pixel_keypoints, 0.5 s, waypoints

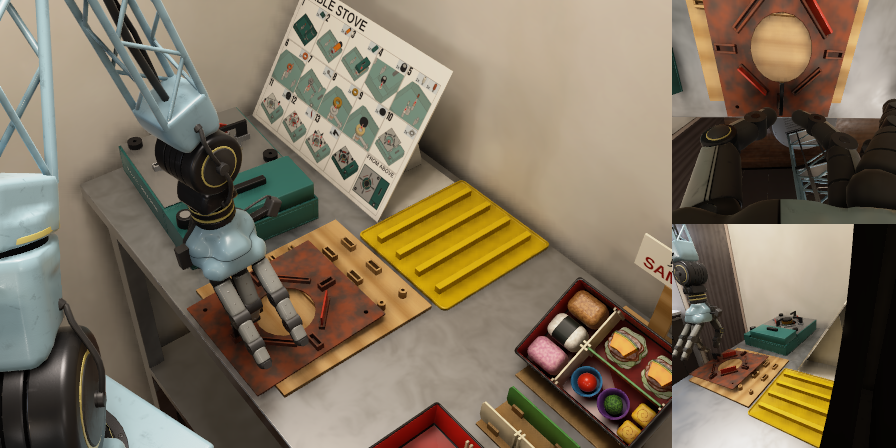R -147 119 1166, 9 74 66, 60 49 -63, 20, tips 0 -22 175, 30 124 157, 0 21 178, -30 124 157. Camera 969, 1 -74 -68

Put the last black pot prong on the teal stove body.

R386535503393609504408634501t500500500m500500500r500500499
